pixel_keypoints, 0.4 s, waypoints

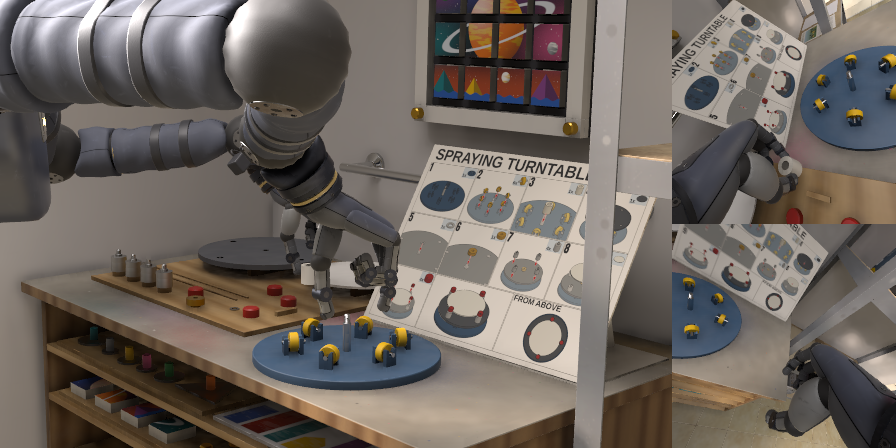R 22 88 1209, -1 98 19, 90 -7 43, 36, tips 15 12 124, 15 81 125, 6 44 74, -10 40 66, -21 39 60. L -39 66 1678, -1 98 19, -97 -5 22, 10, tips 16 -28 124, 16 -63 125, 6 -44 67, -10 -40 59, -21 -40 53. Base. Camera 461, 1 -98 -18

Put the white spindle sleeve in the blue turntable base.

R521458500495621500543613501t500500500i500500500m500500499r500500500l500500500 L487441449479561447493562452t501490497i501510497m500500497r500498498l500499498 B500500500
